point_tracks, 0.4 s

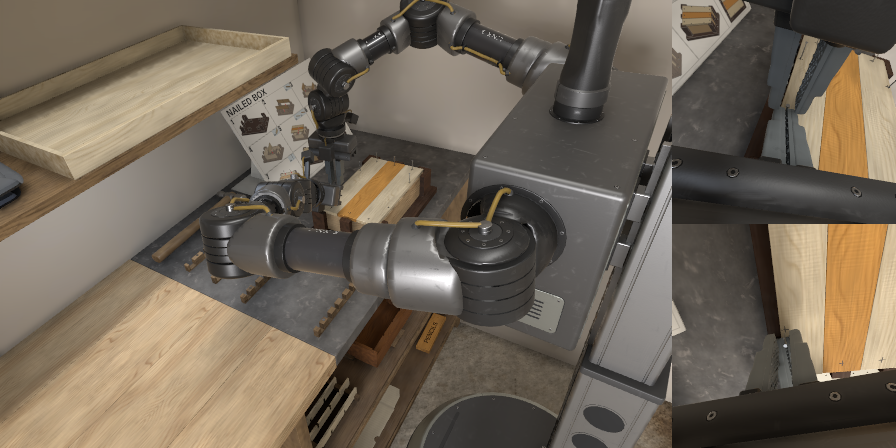R 0 -116 1215, 8 78 61, 91 20 -37, 14. L -5 -89 1218, 40 -14 90, 91 20 -37, 1. Base. Camera 1589, -9 -78 -62
0: (330.8, 135.5, 1.141)
1: (328.9, 176.6, 1.221)
2: (340.8, 178.8, 1.209)
10: (312.1, 192.0, 1.109)
11: (336.8, 188.8, 1.214)
12: (329.4, 187.4, 1.222)
base: (0.000, 0.000, 0.000)

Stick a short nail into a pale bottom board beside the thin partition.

0: (331.2, 133.9, 1.136)
1: (329.7, 175.1, 1.217)
2: (341.7, 177.2, 1.204)
10: (312.5, 192.3, 1.110)
11: (337.0, 189.0, 1.215)
12: (329.9, 187.7, 1.222)
